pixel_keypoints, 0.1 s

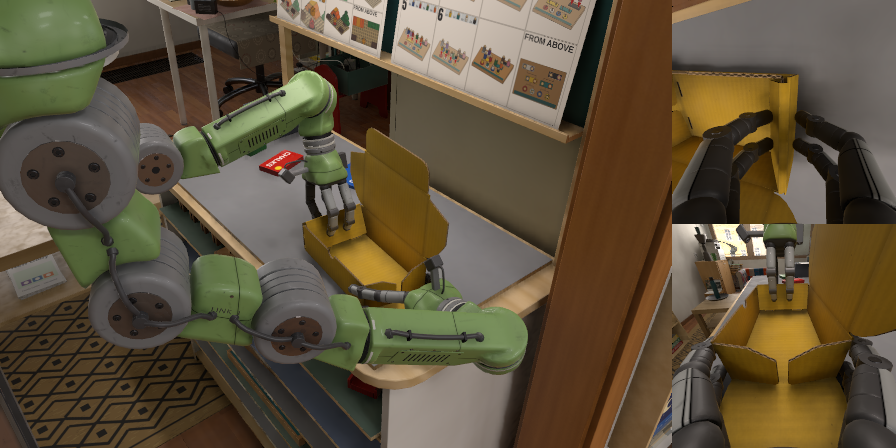R 101 104 1045, -48 -23 84, 86 -30 41, 126, tips 19 -76 145, 18 75 146, -18 74 146, -18 -78 144. L -6 0 1183, 16 92 35, -48 -24 84, 23, tips 19 19 147, 18 -20 147, -18 -20 147, -18 19 147. Base. Camera 718, -2 -83 -56

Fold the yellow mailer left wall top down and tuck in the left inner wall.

R599623500523609502588568499t500502501i500495501m500500500r500500500 L491422487492498499501510506i500502500m500501500r500501500 B500500500
